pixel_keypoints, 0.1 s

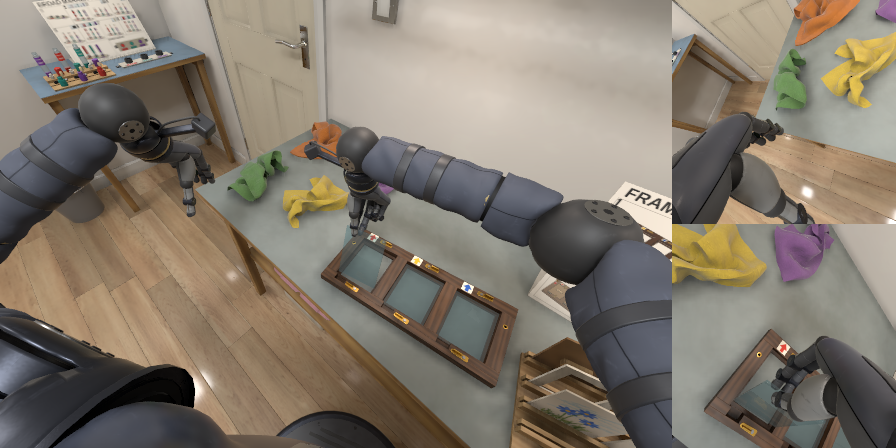R 46 12 629, -15 88 45, 49 -33 81, 0, tips 15 40 125, 23 54 125, 6 53 126, -10 43 56, -22 42 51. L -280 -63 570, 1 77 64, 6 64 -77, 96, tips 15 12 123, 21 -106 124, 4 -106 125, -13 -107 122, -28 -104 102. Base. Camera 614, 0 -66 -75

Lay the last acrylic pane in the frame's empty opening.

R536438487519513491523509492t501515495i499493497m500492495r500500500l500500500 L343369499 B500500500
